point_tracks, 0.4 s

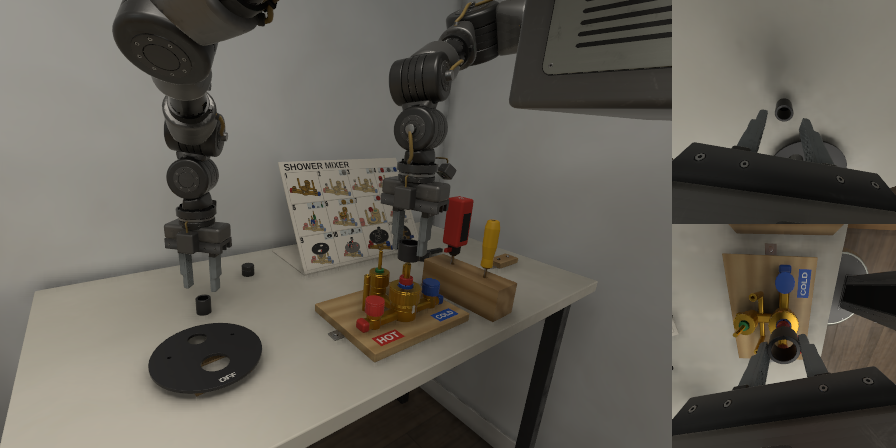R 136 40 664, -4 96 28, 76 21 -62, 40. L -261 114 701, -4 96 29, 98 9 -17, 46. Base. Camera 386, 4 -96 -29
0: (414.9, 180.0, 0.630)
1: (394.6, 240.7, 0.682)
2: (423.4, 248.7, 0.645)
10: (196.4, 222.7, 0.666)
11: (216.5, 283.6, 0.695)
12: (185.4, 279.7, 0.706)
base: (0.000, 0.000, 0.000)

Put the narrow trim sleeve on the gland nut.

0: (415.1, 183.4, 0.632)
1: (395.3, 243.7, 0.684)
2: (422.7, 251.5, 0.649)
10: (197.1, 225.9, 0.668)
11: (217.0, 286.5, 0.697)
12: (186.1, 282.5, 0.708)
